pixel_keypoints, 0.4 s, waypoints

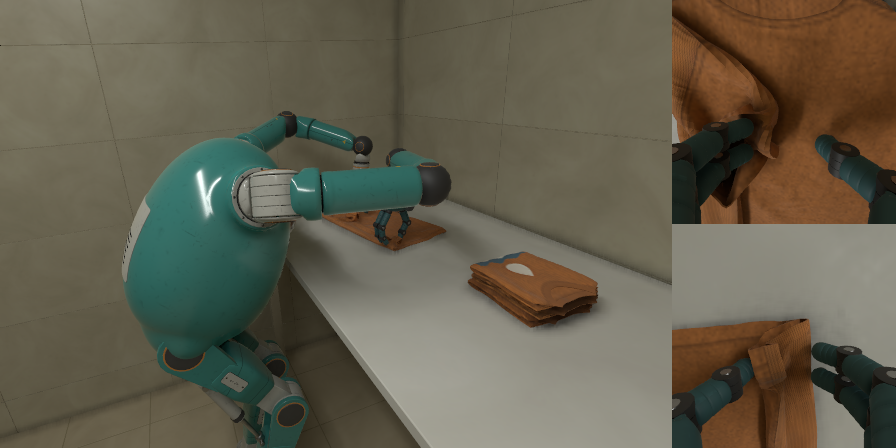R 170 42 1198, -5 96 29, -85 11 -51, 45, tips 0 -32 145, 12 31 147, -12 30 146. L 84 -51 1454, -4 96 28, 85 -11 51, 50, tips 0 34 145, 12 -33 146, -12 -33 146. Base. Camera 490, -5 -94 -34

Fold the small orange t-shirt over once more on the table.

R566455510576507516557515514t500500500i500500500m500501500 L533424509542468515526474514i500500500m500500500 B500500500
